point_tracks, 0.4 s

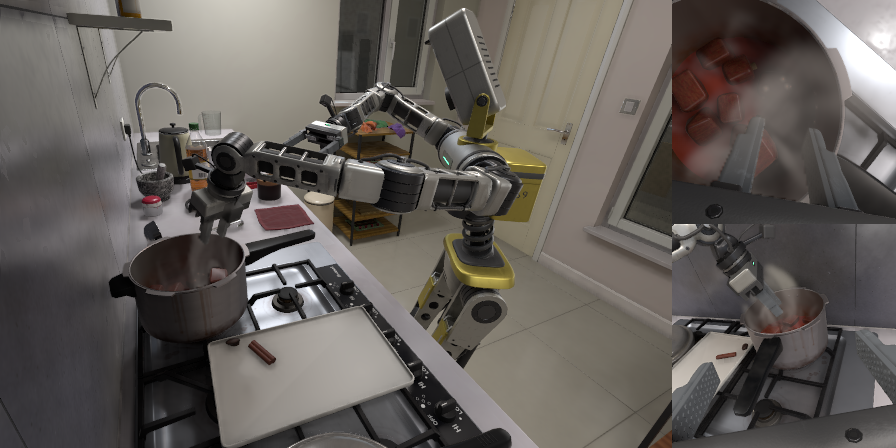R -84 -194 934, -61 55 -57, -79 -32 53, 110. L -259 21 753, -38 70 61, 59 -32 74, 32. Base. Camera 582, 6 -89 -45
0: (330.9, 130.3, 1.002)
1: (321.8, 154.3, 0.899)
2: (285.1, 143.8, 0.968)
10: (223.3, 190.3, 0.681)
11: (222.5, 228.9, 0.773)
12: (201.6, 237.3, 0.734)
base: (0.000, 0.000, 0.000)

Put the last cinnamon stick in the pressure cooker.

0: (331.0, 130.3, 1.001)
1: (321.9, 154.4, 0.898)
2: (285.1, 143.9, 0.967)
10: (244.3, 205.2, 0.601)
11: (246.8, 249.7, 0.691)
12: (223.8, 260.3, 0.654)
